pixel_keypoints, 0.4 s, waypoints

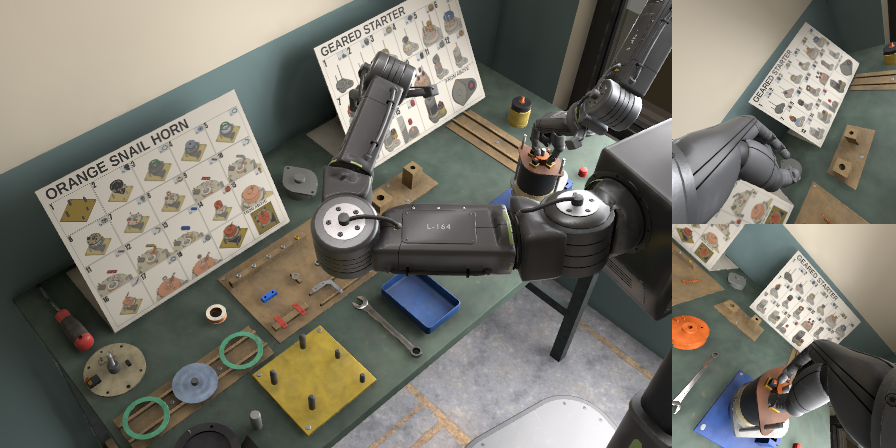R 398 -133 1420, 3 66 75, -62 -58 53, 8, tips 13 24 105, 13 54 106, 5 36 62, -8 34 56, -18 33 50. L 73 -184 1365, 1 67 75, 25 72 -65, 8, tips 13 -25 105, 13 -54 105, 6 -37 62, -8 -33 56, -18 -33 50. Base. Camera 1164, -1 -67 -74

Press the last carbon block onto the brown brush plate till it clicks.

R717334510711412509698398511t500500500i500500500m500500500r500500500l500500500 L540270500539356502536345499t500500500i500500500m500500500r500500500l500500499 B500500500
